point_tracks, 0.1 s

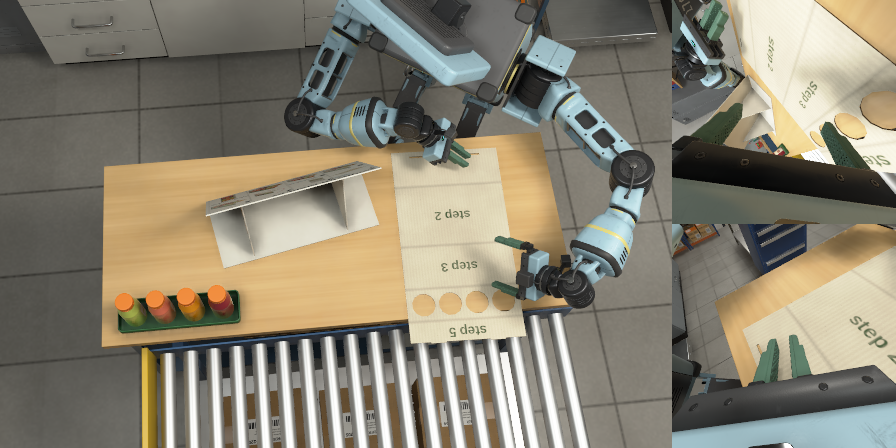R 340 -172 2051, 75 43 50, -28 89 -35, 16. L 398 94 1890, -70 -26 67, 2 93 37, 110. Base. Camera 1897, 2 -37 -93
0: (432.1, 136.2, 1.991)
1: (464.8, 152.4, 2.057)
2: (461.8, 164.1, 2.044)
10: (541.2, 276.5, 1.809)
11: (496.6, 285.5, 1.914)
12: (499.9, 237.1, 1.866)
base: (0.000, 0.000, 0.000)

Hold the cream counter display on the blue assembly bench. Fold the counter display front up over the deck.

0: (432.0, 136.2, 1.991)
1: (464.8, 152.5, 2.057)
2: (461.8, 164.2, 2.044)
10: (558.5, 283.4, 1.815)
11: (514.7, 301.3, 1.913)
12: (504.9, 257.9, 1.854)
